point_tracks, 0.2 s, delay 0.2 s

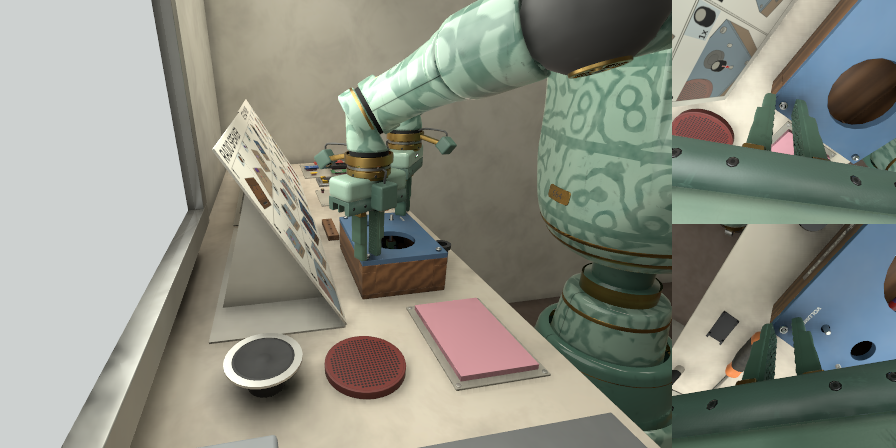R 135 -34 787, 3 93 37, -43 35 -83, 18. L 50 39 606, 2 93 37, 80 -23 55, 18. Base. Camera 1145, -3 -93 -37
0: (403.6, 146.8, 0.743)
1: (404.3, 203.3, 0.803)
2: (398.9, 209.1, 0.771)
10: (367.6, 173.1, 0.562)
11: (376.0, 245.1, 0.617)
12: (357.3, 251.7, 0.596)
base: (0.000, 0.000, 0.000)

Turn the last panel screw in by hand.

0: (403.1, 146.7, 0.744)
1: (395.9, 203.6, 0.803)
2: (406.8, 208.7, 0.772)
10: (367.1, 173.5, 0.561)
11: (366.2, 243.4, 0.624)
12: (367.1, 254.1, 0.588)
